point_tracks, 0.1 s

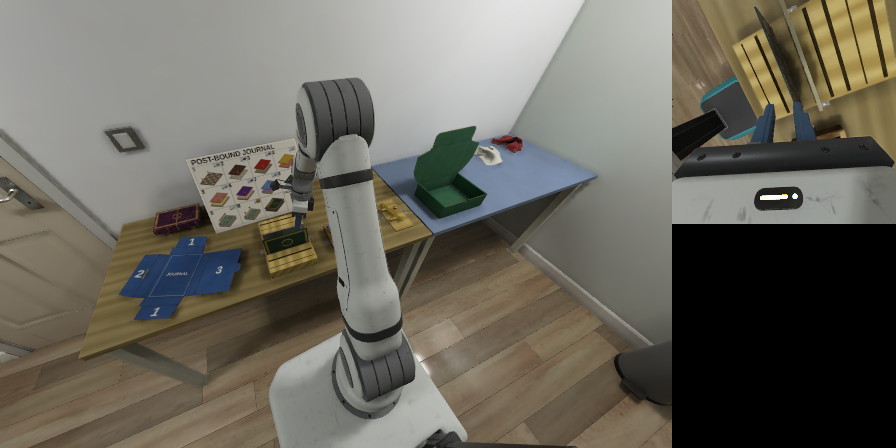R -138 2 812, -19 77 61, -7 -63 77, 23. Base. Camera 758, 0 -69 -73
0: (300.1, 195.6, 0.738)
1: (296.4, 227.3, 0.795)
2: (297.2, 219.7, 0.829)
base: (0.000, 0.000, 0.000)

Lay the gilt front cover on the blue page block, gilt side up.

0: (286.2, 201.6, 0.739)
1: (290.3, 231.5, 0.807)
2: (288.6, 223.4, 0.837)
